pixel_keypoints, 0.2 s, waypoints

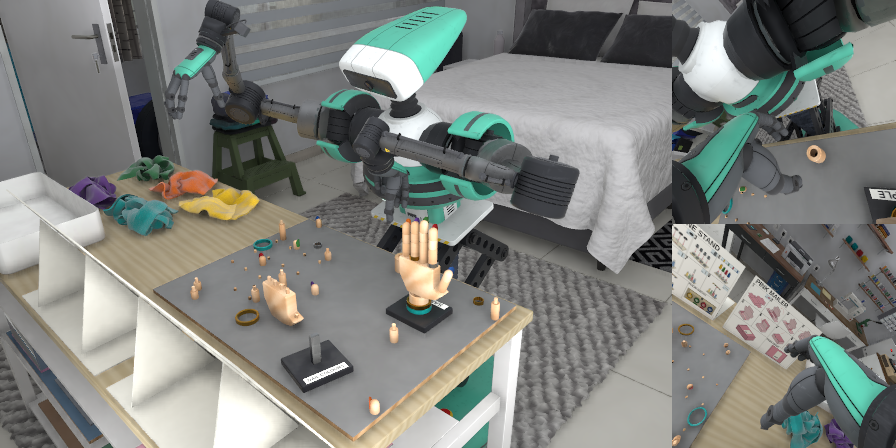R -315 -269 1325, 5 90 44, -72 34 -60, 96, tips 15 -12 123, 21 106 124, 4 106 125, -13 107 122, -28 104 102. L 131 -33 1265, 5 90 44, -38 42 -82, 66, tips 15 -6 124, 24 -87 126, 6 -87 125, -10 -40 66, -22 -39 59. Base. Camera 1512, -6 -90 -44

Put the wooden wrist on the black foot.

R356247500 L561410511552498512570473510t500500500i500500500m500500500r500500500l500500500
